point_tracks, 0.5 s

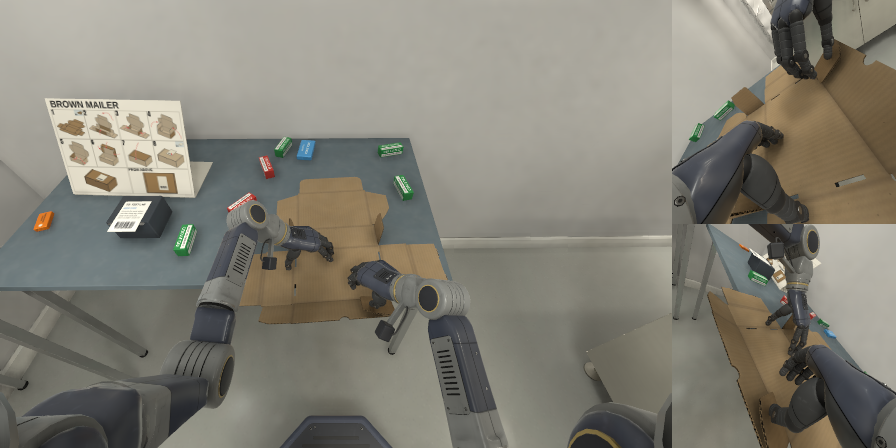R 68 168 689, -12 53 84, -66 -67 33, 44, tips 14 19 124, 21 77 125, 4 77 125, -12 78 122, -27 80 109. L -73 105 794, 3 62 78, -97 21 -14, 96, tips 15 11 122, 21 -106 124, 4 -105 126, -13 -107 122, -28 -104 102. Base. Head 0 50. Camera 690, 0 -64 -77
0: (375.2, 273.9, 0.589)
1: (372.5, 303.2, 0.679)
2: (354.1, 283.1, 0.700)
3: (0.014, 0.019, 0.124)
4: (0.021, 0.077, 0.125)
5: (0.004, 0.077, 0.125)
6: (-0.012, 0.078, 0.122)
7: (-0.027, 0.080, 0.109)
10: (303.7, 235.3, 0.700)
11: (287.7, 266.0, 0.785)
12: (328.9, 256.2, 0.802)
13: (0.015, 0.011, 0.122)
14: (0.021, -0.106, 0.124)
15: (0.004, -0.105, 0.126)
16: (-0.013, -0.107, 0.122)
17: (-0.028, -0.104, 0.102)
base: (0.000, 0.000, 0.000)
head: (0.001, 0.872)

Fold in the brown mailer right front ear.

0: (391.1, 250.5, 0.548)
1: (386.4, 285.5, 0.638)
2: (365.6, 263.9, 0.660)
3: (0.017, 0.016, 0.124)
6: (-0.012, 0.077, 0.122)
10: (304.7, 238.7, 0.708)
11: (289.4, 268.7, 0.792)
12: (326.9, 260.3, 0.809)
13: (0.016, 0.007, 0.123)
15: (0.004, -0.099, 0.128)
16: (-0.012, -0.106, 0.122)
17: (-0.028, -0.104, 0.103)
